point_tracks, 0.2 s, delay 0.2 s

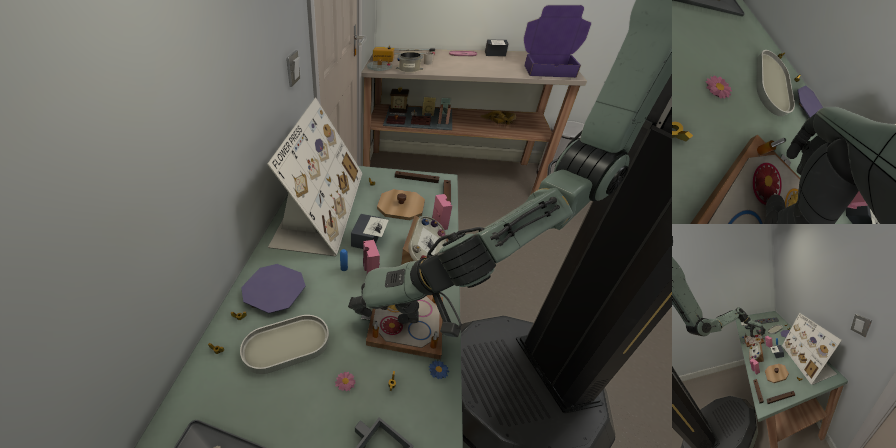R 103 196 787, 8 60 79, -97 -13 20, 34, tips 20 19 136, 21 92 134, 8 53 89, -13 48 79. Base. Camera 677, -4 -78 -62
0: (384.9, 289.3, 0.692)
1: (396.3, 317.7, 0.782)
2: (370.9, 313.2, 0.792)
3: (0.020, 0.019, 0.136)
4: (0.021, 0.092, 0.134)
5: (0.008, 0.053, 0.089)
6: (-0.013, 0.048, 0.079)
base: (0.000, 0.000, 0.000)

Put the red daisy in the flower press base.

0: (386.6, 288.3, 0.691)
1: (397.7, 316.9, 0.780)
2: (372.2, 312.4, 0.791)
3: (0.021, 0.019, 0.134)
6: (-0.013, 0.048, 0.080)
